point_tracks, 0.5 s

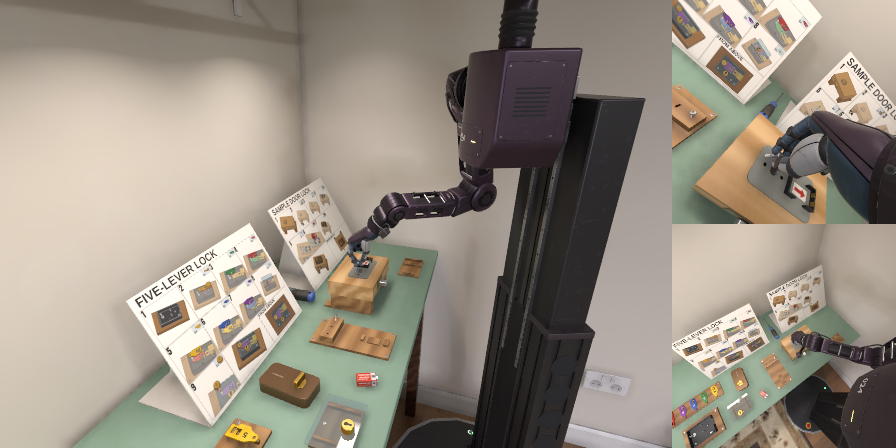R 67 112 1112, 3 93 37, -94 -11 33, 0, tips 13 33 105, 20 46 106, 5 43 105, -8 34 52, -18 34 47. Base. Camera 652, -2 -93 -37
0: (357.7, 223.1, 1.068)
1: (361.1, 261.6, 1.109)
2: (354.6, 260.6, 1.116)
3: (0.013, 0.033, 0.105)
4: (0.020, 0.046, 0.106)
5: (0.005, 0.043, 0.105)
6: (-0.008, 0.034, 0.052)
7: (-0.018, 0.034, 0.047)
base: (0.000, 0.000, 0.000)

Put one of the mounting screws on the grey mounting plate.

0: (350.4, 229.0, 1.055)
1: (361.6, 262.9, 1.112)
2: (355.1, 262.7, 1.119)
3: (0.014, 0.037, 0.103)
4: (0.020, 0.043, 0.104)
